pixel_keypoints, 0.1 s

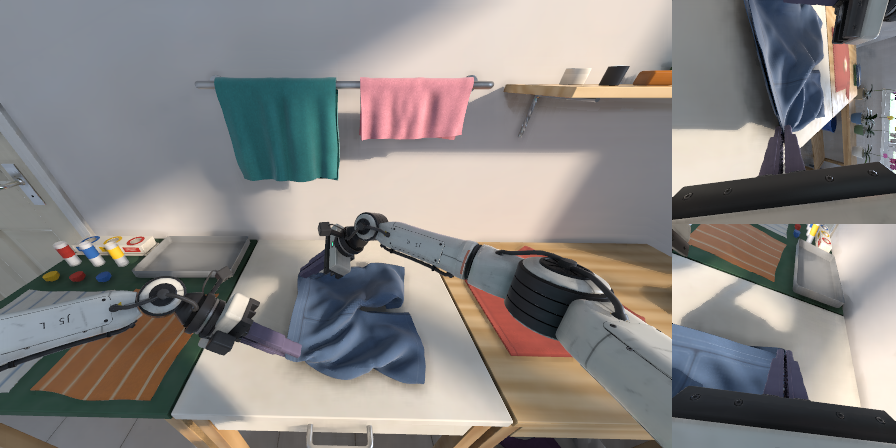R -88 137 643, -65 51 57, 2 -73 68, 3. L -88 261 460, 77 54 34, 63 -64 -44, 4. Base. Head 0 33. Camera 1314, 0 -84 -55

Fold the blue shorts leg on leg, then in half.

R489547508463576514464570505 L396658512454686507446695513 B500500500 E500501
